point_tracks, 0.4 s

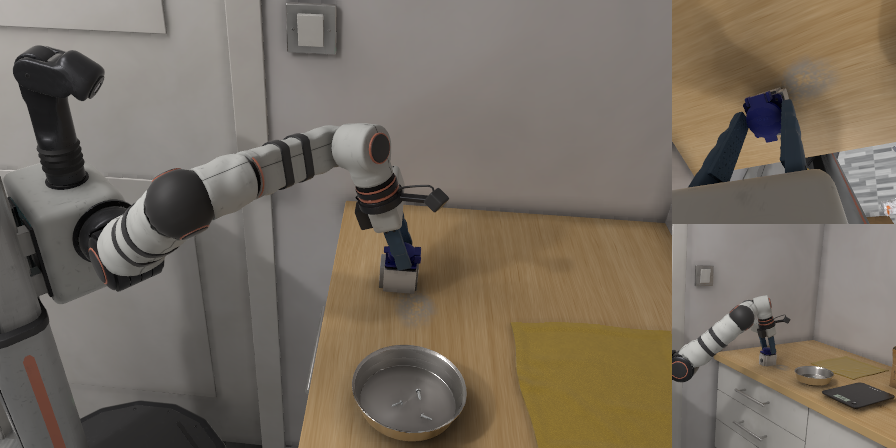R 106 57 1050, 33 80 50, -12 56 -82, 50. Camera 1608, 1 -82 -57
0: (379.9, 196.8, 0.989)
1: (402.8, 245.6, 1.078)
2: (401.0, 272.3, 1.021)

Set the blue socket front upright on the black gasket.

0: (380.4, 196.7, 0.988)
1: (402.7, 247.8, 1.073)
2: (401.3, 270.6, 1.023)
